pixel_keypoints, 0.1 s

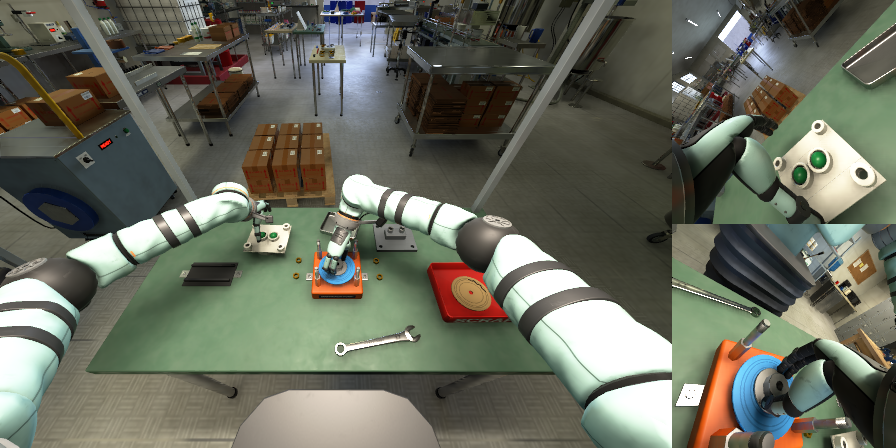R 6 110 615, 0 69 73, -57 59 -57, 37, tips 13 15 105, 18 64 106, 3 64 106. L -223 3 694, 0 69 73, 0 73 -69, 81, tips 13 23 96, 18 -102 96, 3 -103 97. Base. Head 0 42. Camera 598, 0 -69 -73

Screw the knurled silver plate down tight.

R501516500503544510499573491t500500500m500500500 L418455500t500500499i500500500m500500500
